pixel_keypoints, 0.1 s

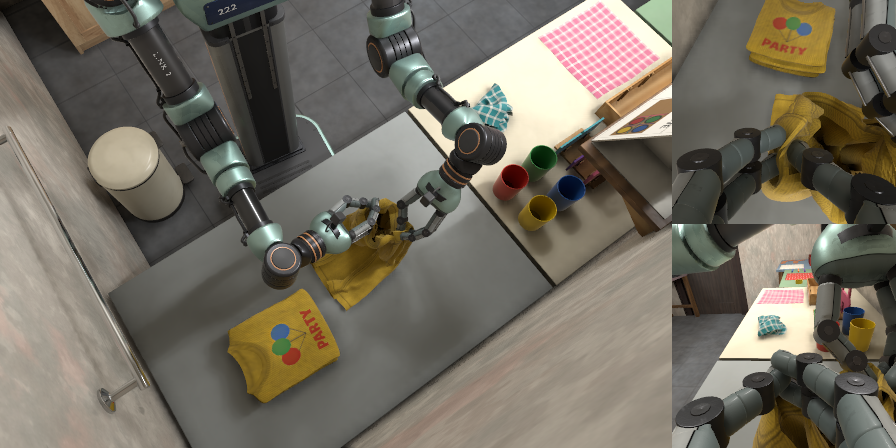R 73 -37 1029, 74 -49 45, 64 73 -25, 0, tips 0 -4 145, 12 -1 146, -12 3 148. L 146 12 1037, -50 67 55, -67 -70 24, 0, tips 0 10 147, 12 -7 147, -12 -6 148. Base. Camera 1197, 1 -33 -94

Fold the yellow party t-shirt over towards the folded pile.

R493516505533467503539478503t500512494i500492496m500487494 L607447502568502502574512502t500485493i500511495m500512495 B500500500
